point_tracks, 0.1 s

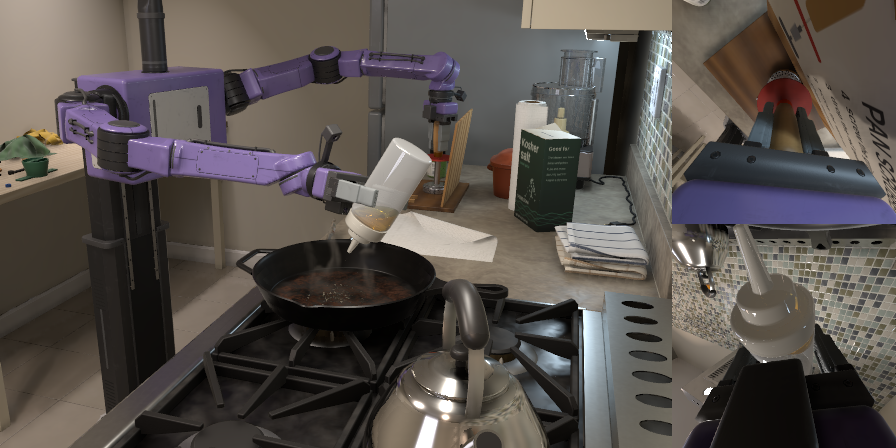R 81 -41 1096, 72 24 -65, 66 4 75, 74. L 286 -220 1897, -1 95 31, 50 27 -82, 30. Base. Camera 1428, 0 -95 -31
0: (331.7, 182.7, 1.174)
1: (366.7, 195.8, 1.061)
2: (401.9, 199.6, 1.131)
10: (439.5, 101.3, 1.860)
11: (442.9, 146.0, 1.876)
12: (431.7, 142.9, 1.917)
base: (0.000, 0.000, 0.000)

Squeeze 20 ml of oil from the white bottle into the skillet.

0: (332.3, 182.6, 1.175)
1: (369.1, 195.8, 1.065)
2: (400.9, 199.3, 1.128)
10: (439.7, 102.8, 1.862)
11: (439.7, 146.6, 1.890)
12: (434.9, 145.2, 1.908)
